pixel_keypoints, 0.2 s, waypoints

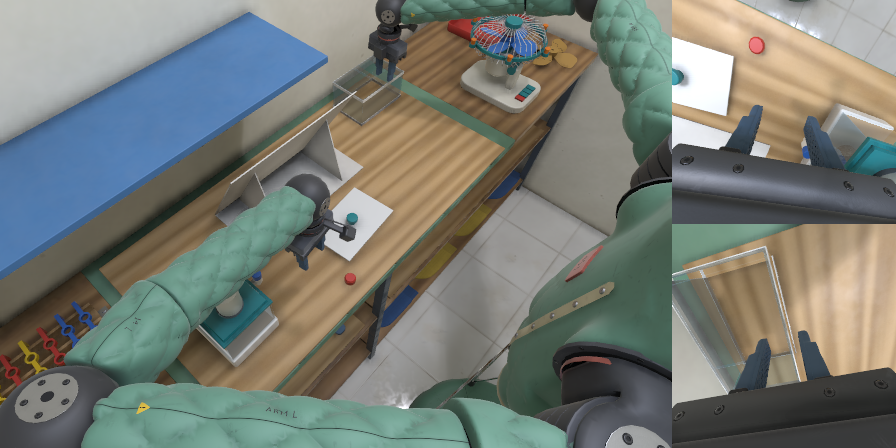R 152 -468 1371, 0 57 82, 71 58 -40, 34. L -54 69 981, 0 56 83, -56 69 -47, 51. Base. Camera 1021, 0 -57 -82

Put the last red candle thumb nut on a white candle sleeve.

R551223500 L492508539486569535500534536 B500500500
